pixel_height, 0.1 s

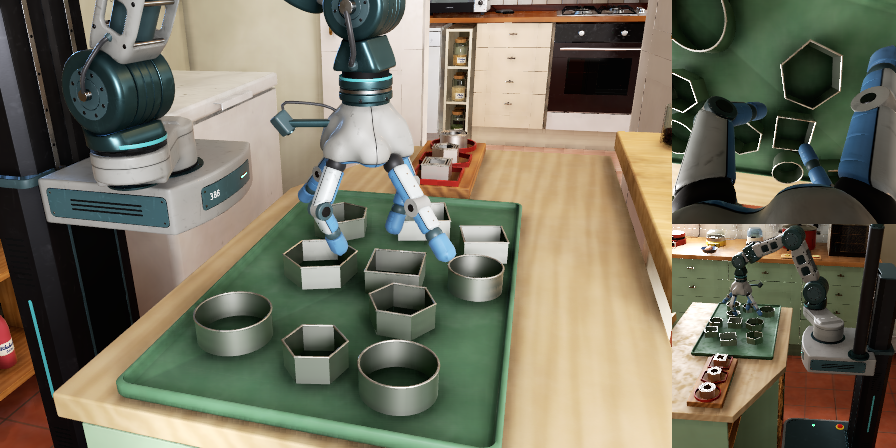R 29 294 695, 0 100 0, 77 0 63, 68, tips 0 -43 157, 124 0 138, 0 44 158, -124 0 138. Base. Camera 383, -1 38 93, 100 3 0

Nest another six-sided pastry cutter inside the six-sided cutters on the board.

R348252089499511500500t500500500i500500500m500500500r501500500 B500500500
